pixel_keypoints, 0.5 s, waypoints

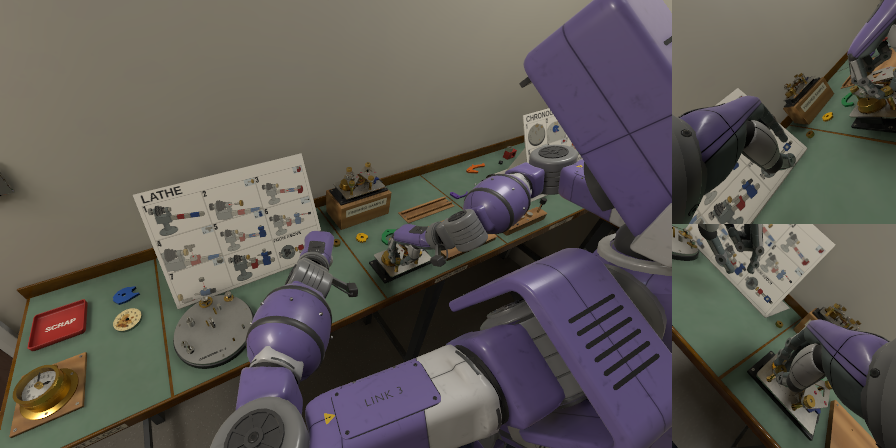R 169 94 852, -8 68 73, -71 -56 44, 7, tips 13 38 123, 26 59 126, 6 60 126, -10 43 56. L -29 83 795, -2 37 93, -9 93 -37, 11, tips 15 -28 124, 16 -66 125, 7 -44 74, -10 -40 66. Base. Camera 713, 0 -74 -67

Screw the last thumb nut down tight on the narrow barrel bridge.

R574508498566556500561549497t509520492i495483493m499485492r500500500 L487525499t500500500i500500500m500500500r500500500 B500500500
